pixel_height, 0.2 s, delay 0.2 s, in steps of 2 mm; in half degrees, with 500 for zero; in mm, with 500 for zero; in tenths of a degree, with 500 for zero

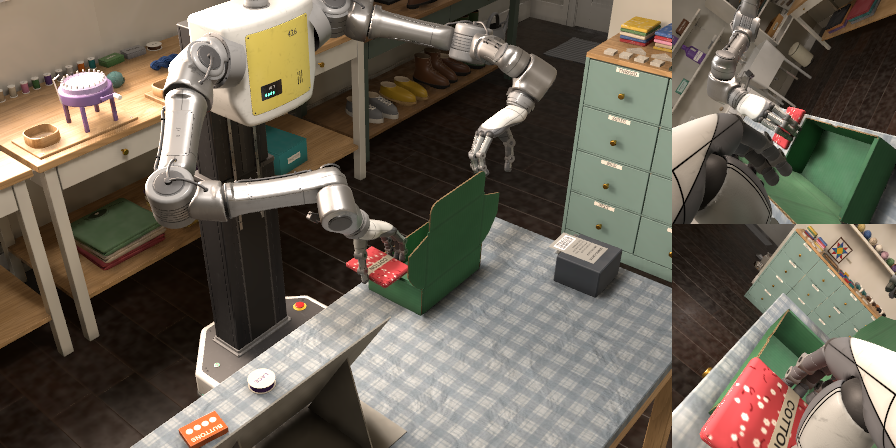R 56 1072 1459, 12 99 -7, 68 -3 74, 89, tips 10 -1 134, 25 104 135, 7 104 135, -11 104 131. L 336 933 1644, 2 95 -31, 91 11 40, 60, tips 12 -13 134, 25 -89 136, 6 -89 136, -11 -89 131. Base. Camera 2059, -2 55 84, 100 4 0

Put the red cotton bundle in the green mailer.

R413243493500500499483t497509501i500495501m500496500r500498500 L492167563500500500501t500500500i500500500m500500500r500500500 B500500500
